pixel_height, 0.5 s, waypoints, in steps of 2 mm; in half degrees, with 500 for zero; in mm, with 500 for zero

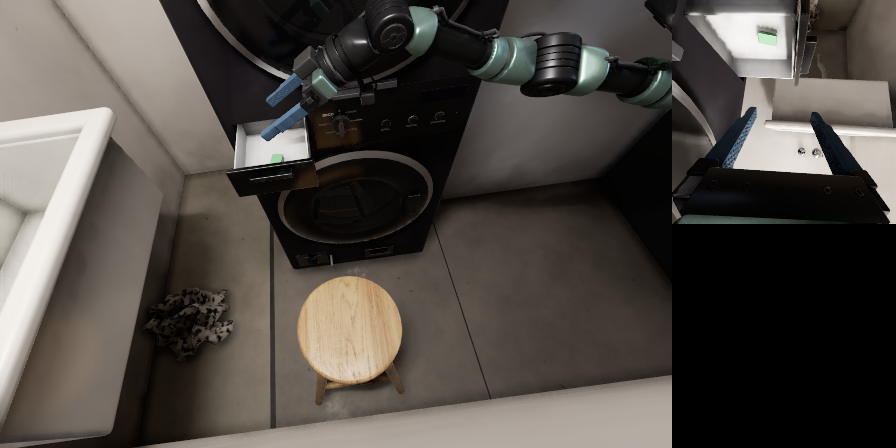R -145 368 454, -82 58 -1, 1 0 -100, 80. Camera 1338, -7 85 52, 100 8 0

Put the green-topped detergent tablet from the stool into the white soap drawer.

R271114488500500500500
